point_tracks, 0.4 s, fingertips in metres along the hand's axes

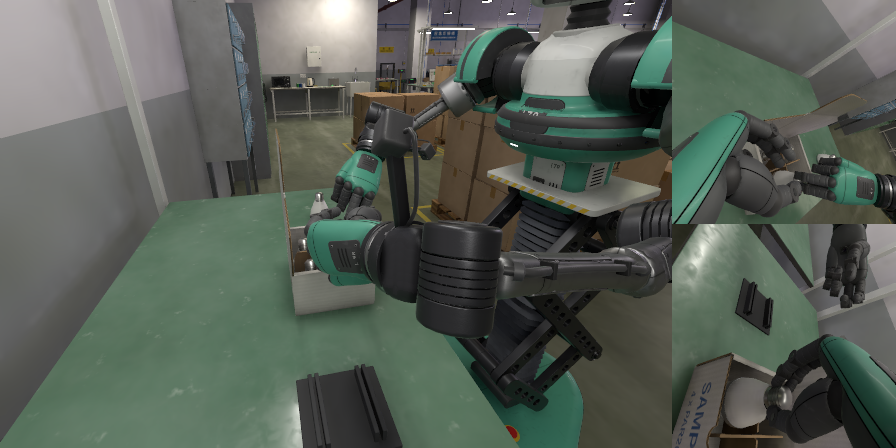R 27 3 608, -34 86 39, -15 36 -92, 19, tips 15 28 124, 24 61 125, 6 63 125, -10 42 56, -22 42 51. L 18 -11 422, 20 -28 94, 93 -23 -27, 22, tips 15 -28 125, 24 -65 125, 6 -65 125, -10 -41 66, -21 -39 60. Base. Camera 422, -2 -90 -44
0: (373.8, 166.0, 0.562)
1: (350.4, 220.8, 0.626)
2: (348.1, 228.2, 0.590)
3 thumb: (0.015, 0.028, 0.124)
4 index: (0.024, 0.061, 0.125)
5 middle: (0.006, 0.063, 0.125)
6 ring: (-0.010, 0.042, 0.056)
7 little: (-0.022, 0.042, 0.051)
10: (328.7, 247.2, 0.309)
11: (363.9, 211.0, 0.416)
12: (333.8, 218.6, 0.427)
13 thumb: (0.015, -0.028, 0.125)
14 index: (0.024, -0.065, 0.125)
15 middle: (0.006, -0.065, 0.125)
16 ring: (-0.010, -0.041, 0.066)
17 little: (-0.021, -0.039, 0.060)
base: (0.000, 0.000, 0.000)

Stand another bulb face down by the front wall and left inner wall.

0: (373.3, 199.2, 0.589)
1: (350.5, 250.0, 0.647)
2: (349.2, 255.3, 0.625)
3 thumb: (0.017, 0.042, 0.120)
4 index: (0.022, 0.053, 0.123)
5 middle: (0.006, 0.056, 0.122)
6 ring: (-0.011, 0.043, 0.056)
7 little: (-0.022, 0.042, 0.050)
10: (328.8, 247.1, 0.309)
11: (363.9, 210.9, 0.416)
12: (333.8, 218.5, 0.427)
13 thumb: (0.014, -0.028, 0.124)
14 index: (0.023, -0.065, 0.125)
17 little: (-0.021, -0.039, 0.059)
